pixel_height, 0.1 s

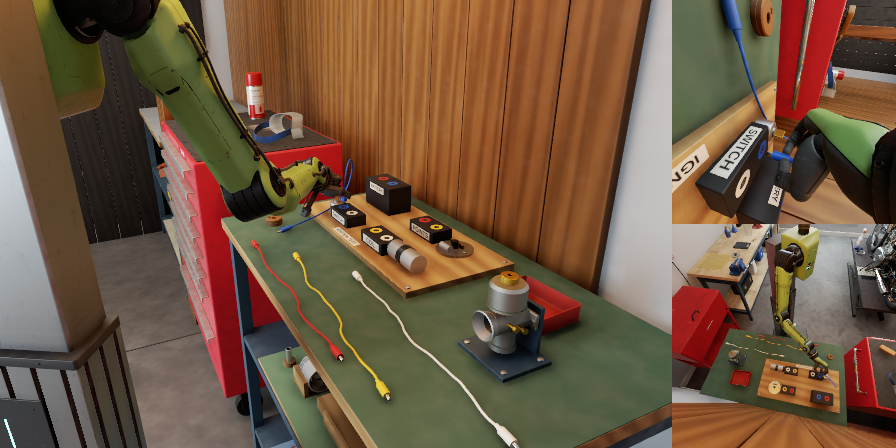R 16 439 1277, 76 48 43, -49 0 87, 1, tips 18 36 106, 18 57 108, 6 45 62, -10 43 56. Base. Camera 518, -1 38 93, 100 3 0

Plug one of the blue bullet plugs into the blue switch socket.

R346193078501499499499t500504498i501494497m500500501r500500500 B500500500
